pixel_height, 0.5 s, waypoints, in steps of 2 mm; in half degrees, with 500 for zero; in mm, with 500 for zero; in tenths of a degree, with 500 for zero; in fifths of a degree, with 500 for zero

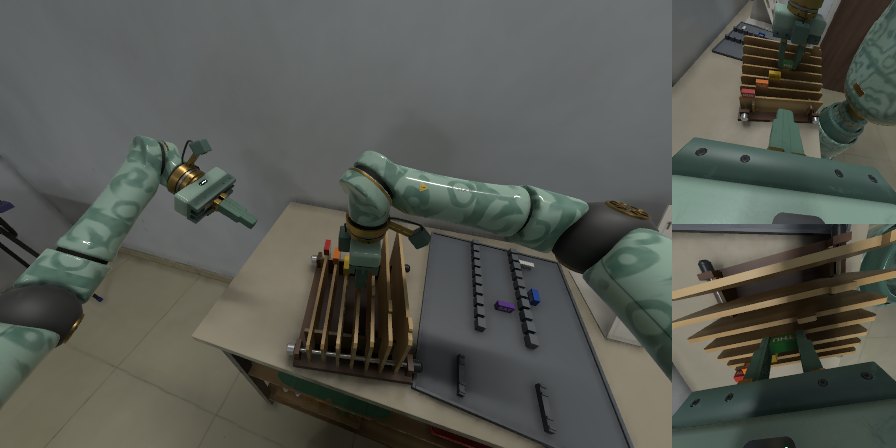R 50 386 280, 0 100 1, -12 1 -99, 33. L -174 311 354, 82 50 -27, -31 -1 -95, 0. Base. Head 0 42. Camera 1320, 0 67 74, 100 0 0

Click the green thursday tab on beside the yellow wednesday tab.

R358273465499500500490 L248220505 B500500500 E500501
